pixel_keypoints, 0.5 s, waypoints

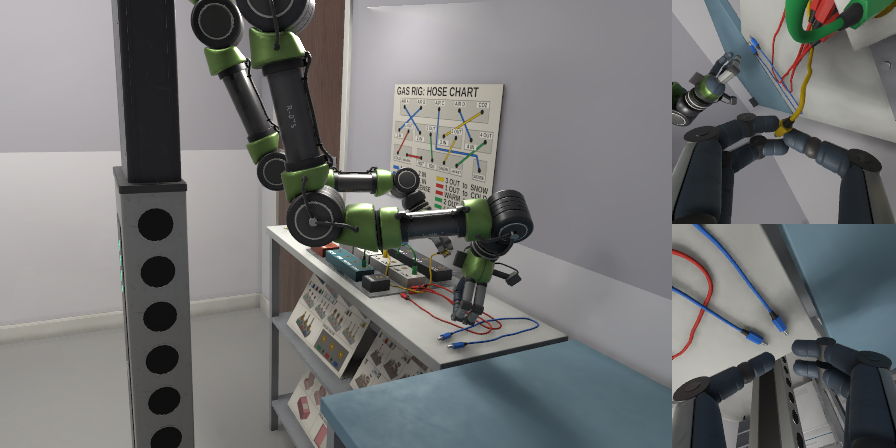R 239 190 1027, -31 94 11, -2 11 -99, 16, tips 0 -17 130, 12 16 130, -12 16 131. L 281 72 1303, 31 63 -71, 40 59 70, 0, tips 0 8 128, 12 -13 131, -12 -2 128. Base. Camera 1334, 3 -97 -24

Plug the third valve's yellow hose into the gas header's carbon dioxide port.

R640557500617637503621647497t500500500i500500500m500500500 L571500516603533518604522522t500494497i500513492m500502499 B500500500
